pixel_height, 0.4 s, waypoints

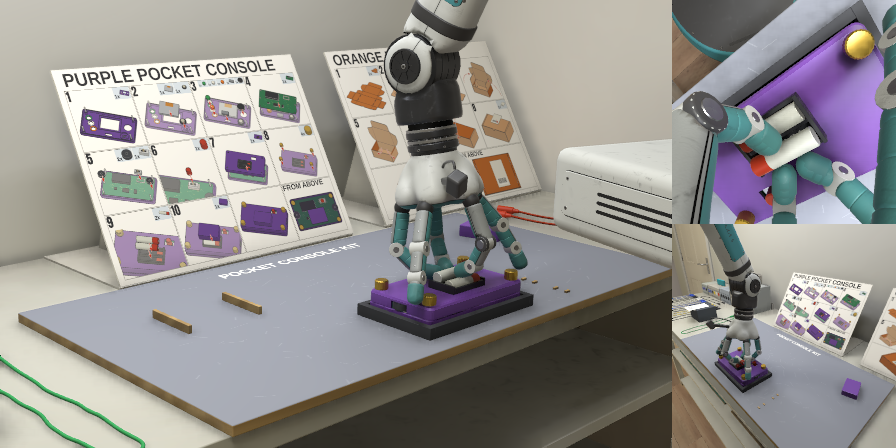R 144 370 1204, 17 98 -13, -67 21 71, 18, tips 0 -17 132, 96 -32 142, 10 14 133, -10 14 133, -92 -30 144. Base. Camera 424, 1 25 97, 100 -2 0

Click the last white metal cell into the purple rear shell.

R451268064500500500501t500500500i510496493m501501500r500500499l487496492 B500500500
